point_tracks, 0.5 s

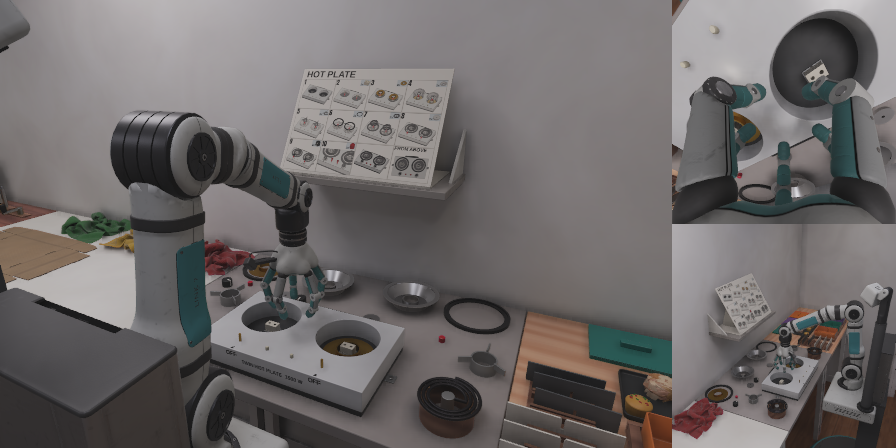R -92 180 1015, 0 95 32, 45 -29 84, 78, tips 0 -47 146, 44 -15 146, 28 38 146, -28 38 146, -45 -15 147. Base. Camera 609, -1 -94 -33
0: (292.7, 253.6, 0.976)
1: (282.4, 312.5, 0.974)
2: (305.4, 293.5, 1.056)
3: (0.000, -0.047, 0.146)
4: (0.044, -0.015, 0.146)
5: (0.028, 0.038, 0.146)
6: (-0.028, 0.038, 0.146)
7: (-0.045, -0.015, 0.147)
base: (0.000, 0.000, 0.000)

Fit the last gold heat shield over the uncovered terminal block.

0: (296.2, 253.5, 0.987)
1: (285.6, 311.9, 0.983)
2: (308.3, 293.4, 1.066)
4: (0.044, -0.015, 0.147)
7: (-0.044, -0.015, 0.147)
base: (0.006, 0.127, -0.002)
